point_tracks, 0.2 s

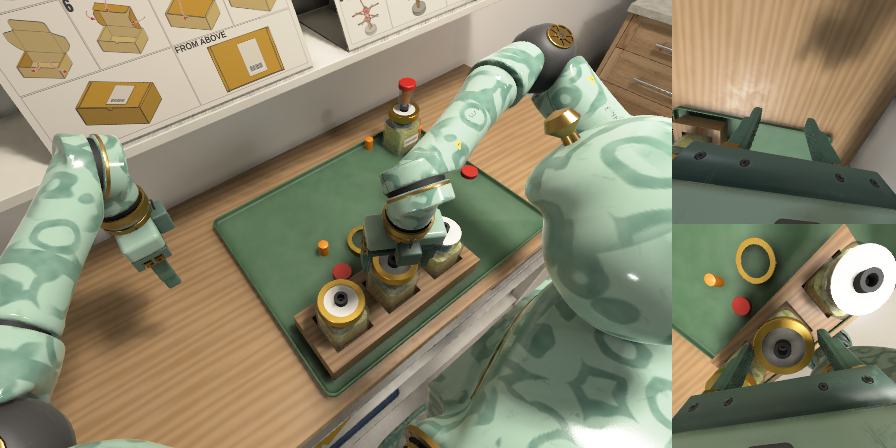R 101 63 607, 2 52 85, 99 -10 4, 89. L -276 65 573, 3 62 79, -59 -63 51, 60. Base. Camera 662, -4 -61 -79
0: (404.4, 223.5, 0.504)
1: (362.5, 263.5, 0.605)
2: (425.7, 256.6, 0.609)
10: (126.8, 216.3, 0.479)
11: (155.0, 247.1, 0.594)
12: (172.1, 281.1, 0.553)
base: (0.000, 0.000, 0.000)

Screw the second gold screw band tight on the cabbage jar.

0: (402.8, 217.2, 0.509)
1: (362.3, 262.8, 0.604)
2: (425.6, 255.9, 0.608)
10: (126.9, 216.2, 0.479)
11: (155.1, 247.0, 0.594)
12: (172.2, 281.0, 0.553)
